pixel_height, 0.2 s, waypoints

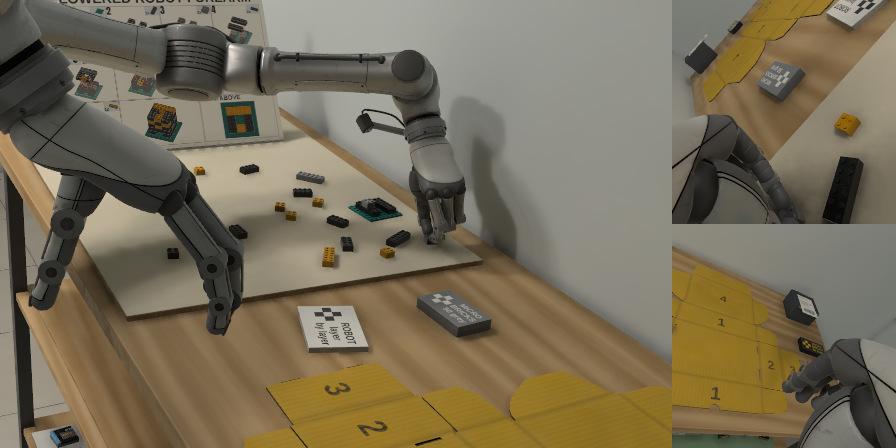R -117 318 599, 0 100 0, 100 0 -2, 104, tips 9 -10 133, 25 112 135, 7 113 135, -11 113 131. L 194 579 1346, 12 99 2, -29 2 96, 2, tips 18 -38 123, 18 -64 125, 7 -47 80, -11 -43 71. Base. Camera 598, 3 39 92, 100 -8 0

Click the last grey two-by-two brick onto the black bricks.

R133293280 L431235020500500500498t500495498i501506497m500500497r500499497 B500500500
